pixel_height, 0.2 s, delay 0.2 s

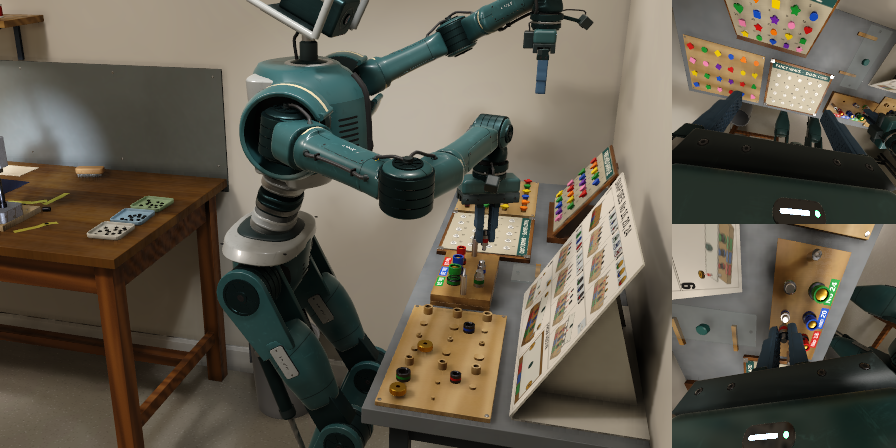R 288 552 1380, 0 100 0, -100 0 -10, 13. L 456 312 1693, 0 100 0, -26 0 -97, 110. Base. Camera 655, 0 36 93, 100 1 0

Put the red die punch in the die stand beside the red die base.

R484242067500500500495 L540082343 B500500500
